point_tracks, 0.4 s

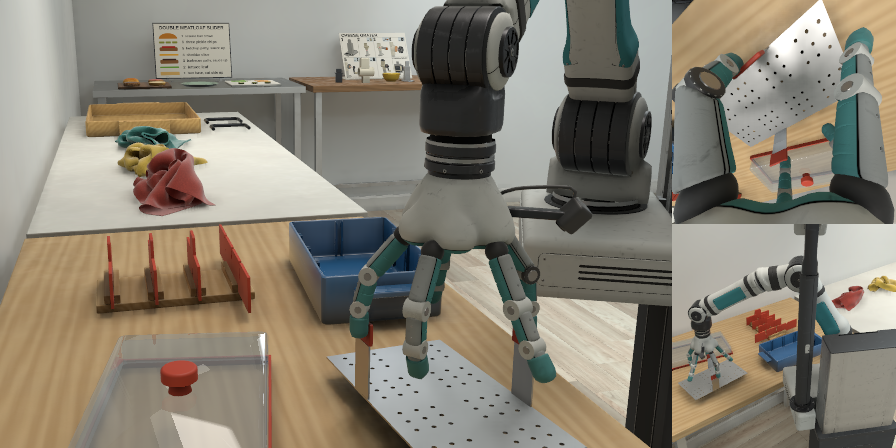R 105 99 720, -1 97 26, -93 9 -35, 135, tips 0 -79 147, 97 -31 142, 37 51 150, -48 69 146, -96 -31 142. Base. Camera 1262, 0 -97 -26
0: (456.6, 203.9, 0.689)
1: (523.1, 321.4, 0.747)
2: (372.0, 344.2, 0.693)
3: (0.000, -0.079, 0.147)
4: (0.097, -0.031, 0.142)
5: (0.037, 0.051, 0.150)
6: (-0.048, 0.069, 0.146)
7: (-0.096, -0.031, 0.142)
base: (0.000, 0.000, 0.000)

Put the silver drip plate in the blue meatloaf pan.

0: (434.6, 136.1, 0.740)
1: (493.2, 252.0, 0.793)
2: (364.3, 266.2, 0.748)
3: (0.000, -0.060, 0.148)
4: (0.099, -0.032, 0.140)
5: (0.035, 0.049, 0.149)
6: (-0.036, 0.045, 0.149)
7: (-0.099, -0.032, 0.140)
